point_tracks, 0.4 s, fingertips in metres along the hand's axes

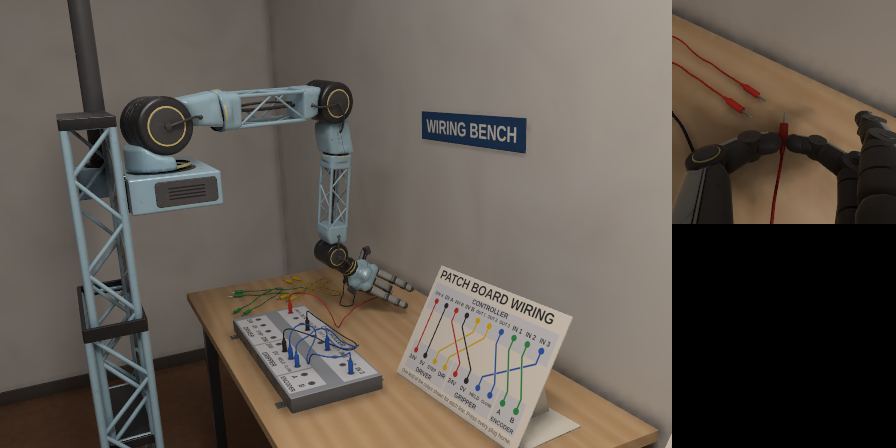R 156 234 2031, 62 52 59, 69 -1 -72, 5, tips 0 -16 158, 30 100 174, 0 12 159, -30 104 173. Base. Camera 765, -5 -97 -24
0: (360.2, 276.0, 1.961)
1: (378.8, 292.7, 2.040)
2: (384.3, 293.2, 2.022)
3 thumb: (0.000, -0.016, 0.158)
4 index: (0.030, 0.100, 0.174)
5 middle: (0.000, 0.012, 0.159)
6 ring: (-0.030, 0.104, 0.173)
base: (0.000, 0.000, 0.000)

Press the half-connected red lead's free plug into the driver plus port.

0: (360.2, 272.6, 1.958)
1: (379.2, 289.4, 2.036)
2: (383.7, 289.8, 2.021)
3 thumb: (0.000, -0.011, 0.155)
4 index: (0.030, 0.099, 0.175)
5 middle: (0.000, 0.004, 0.155)
6 ring: (-0.030, 0.108, 0.170)
